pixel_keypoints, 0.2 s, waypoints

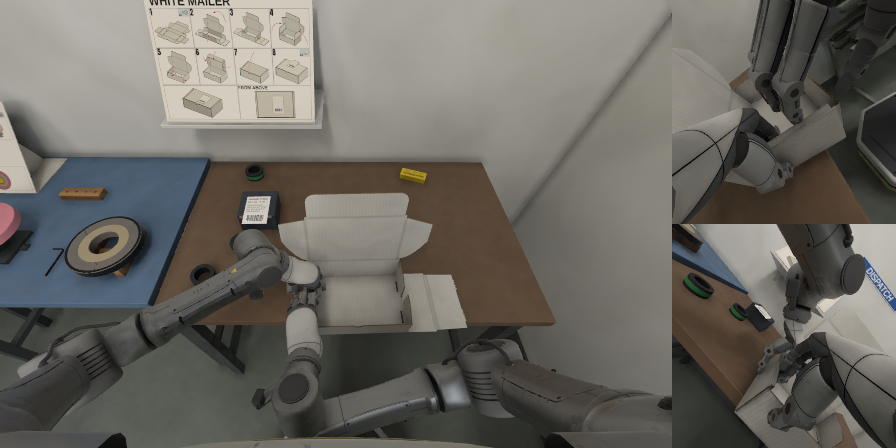R -66 230 695, 15 21 97, -20 -95 23, 60, tips 12 13 134, 25 89 135, 7 89 135, -11 89 131. L -83 196 803, -6 63 78, -99 2 -10, 5, tips 18 -44 131, 24 -63 134, 6 -65 133, -11 -67 130. Base. Head 0 52. Camera 780, 0 -62 -78

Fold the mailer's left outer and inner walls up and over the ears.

R458651507475670505468614507t500500499i500501500m500500500r500501500 L468574507465606506471606505t490484494i499514495m500505498r500501500 B500500500 E500500
